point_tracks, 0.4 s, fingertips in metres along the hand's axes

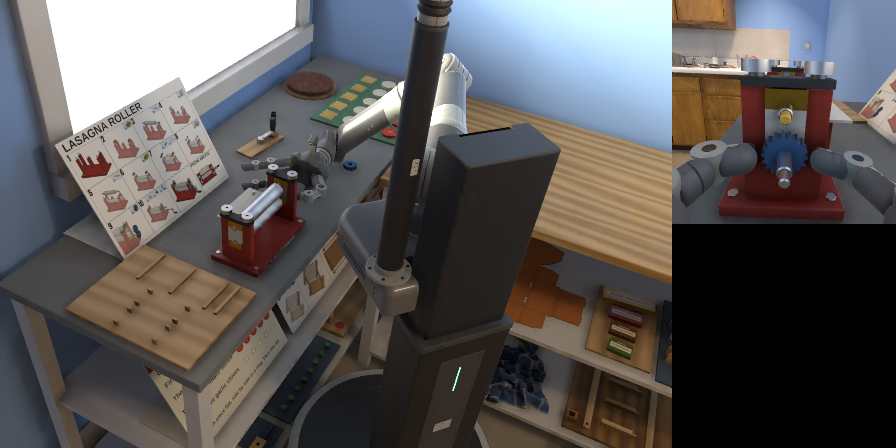R -129 -79 1601, -43 52 -73, -90 -32 31, 45, tips 0 -35 158, 30 125 157, 0 33 160, -30 124 157. Base. Camera 1870, 8 -78 -62
0: (306.6, 170.3, 1.688)
1: (295.8, 195.9, 1.591)
2: (273.7, 188.3, 1.610)
3 thumb: (0.000, -0.035, 0.158)
4 index: (0.030, 0.125, 0.157)
5 middle: (0.000, 0.033, 0.160)
6 ring: (-0.030, 0.124, 0.157)
base: (0.000, 0.000, 0.000)

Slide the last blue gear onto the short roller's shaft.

0: (317.9, 158.8, 1.731)
1: (308.2, 185.0, 1.637)
2: (286.5, 177.2, 1.656)
4 index: (0.030, 0.124, 0.157)
5 middle: (0.000, 0.032, 0.160)
6 ring: (-0.030, 0.125, 0.157)
